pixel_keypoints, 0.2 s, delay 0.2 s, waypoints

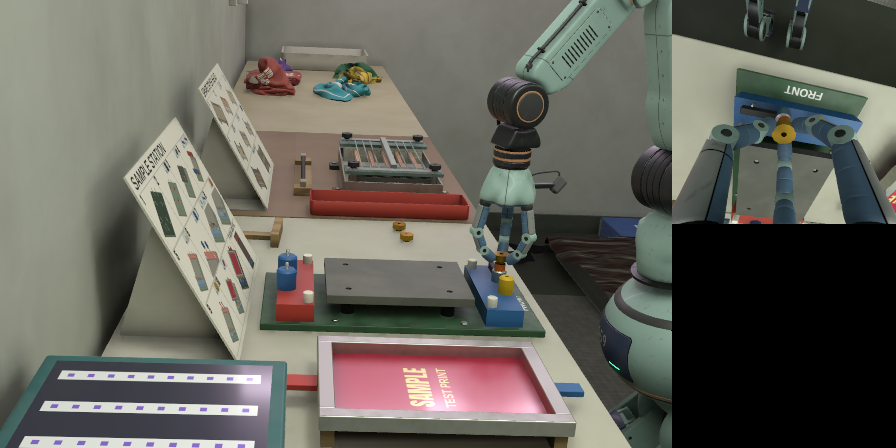R 275 48 1458, -4 95 30, -27 28 -92, 21, tips 0 -18 146, 16 10 146, -16 10 146. Base. Camera 561, 5 -95 -30

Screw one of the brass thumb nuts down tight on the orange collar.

R672438501670540491657543510t500514493i485490491m513489492 B500500500
